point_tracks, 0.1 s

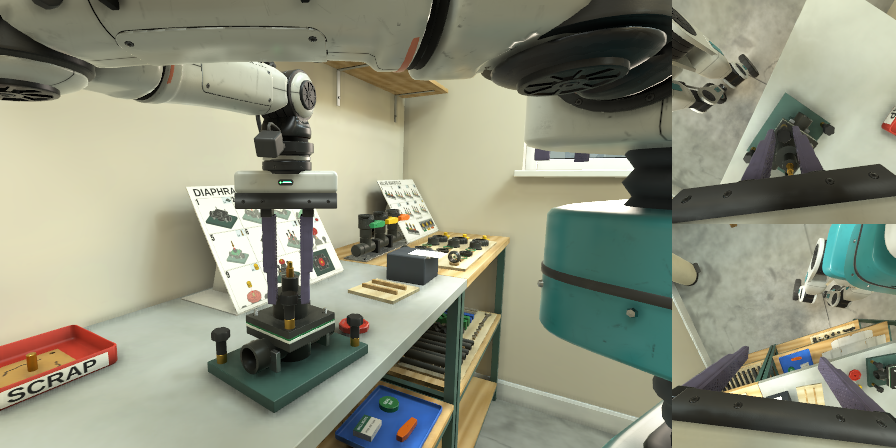R 436 -133 705, 0 99 13, -86 7 -51, 128. L -64 95 502, 0 99 14, -100 0 -5, 32. Base. Camera 1113, 0 -99 -13
0: (567.4, 89.1, 0.689)
1: (582.1, 155.0, 0.742)
2: (539.9, 152.9, 0.667)
10: (286.8, 204.8, 0.486)
11: (268.9, 292.4, 0.501)
12: (307.3, 291.9, 0.504)
base: (0.000, 0.000, 0.000)

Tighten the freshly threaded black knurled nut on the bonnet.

0: (567.4, 88.8, 0.689)
1: (582.1, 154.8, 0.742)
2: (539.9, 152.6, 0.667)
10: (286.0, 204.2, 0.485)
11: (269.8, 295.1, 0.488)
12: (304.7, 288.3, 0.516)
